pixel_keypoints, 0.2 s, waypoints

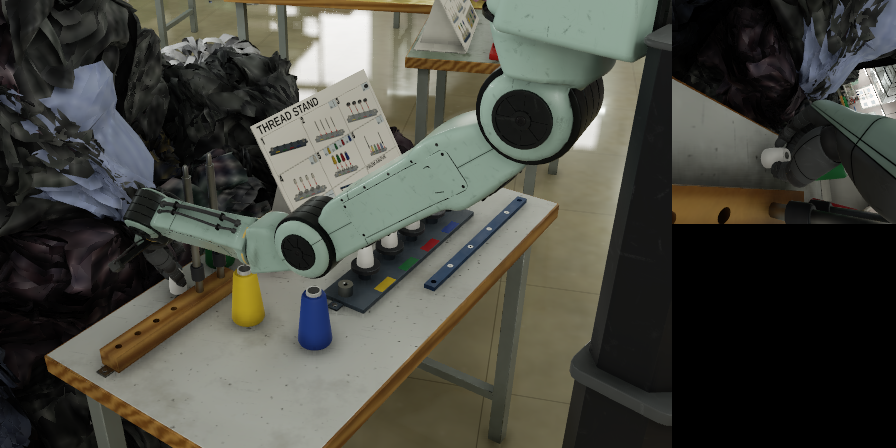R -321 100 1583, 33 69 64, -53 -43 73, 21, tips 19 35 149, 31 77 151, 8 74 150, -13 49 76. Camera 1695, -1 -86 -51

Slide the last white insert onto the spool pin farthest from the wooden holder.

R308491490340559494335551487t501508498i499494498m500497499r500500498
